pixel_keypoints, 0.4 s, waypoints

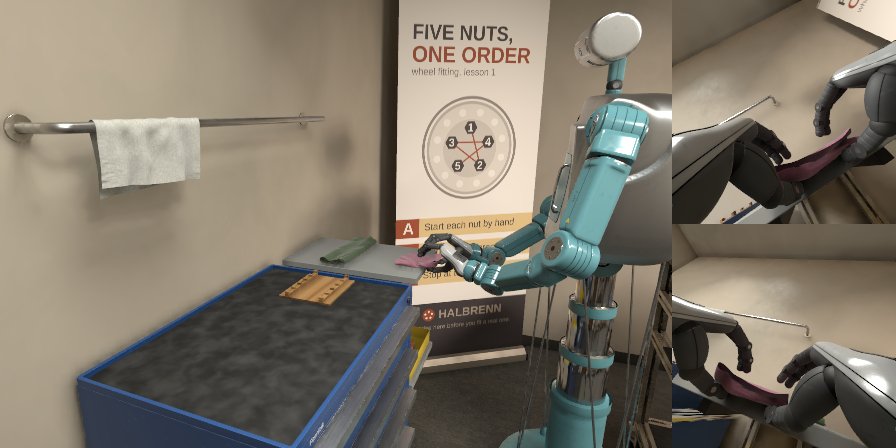R 321 101 1462, -89 43 -16, -43 -90 -3, 37, tips 15 22 124, 21 73 125, 4 76 125. L 288 119 1391, -66 30 69, 44 90 3, 36, tips 15 -23 124, 21 -72 125, 4 -76 125. Base. Camera 1439, -1 -97 -24

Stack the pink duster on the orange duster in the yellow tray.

R626521500599554500592535500t500503501i500495500m500492500 L623542500593565500587547500t500497501i500504501m500507500 B500500500
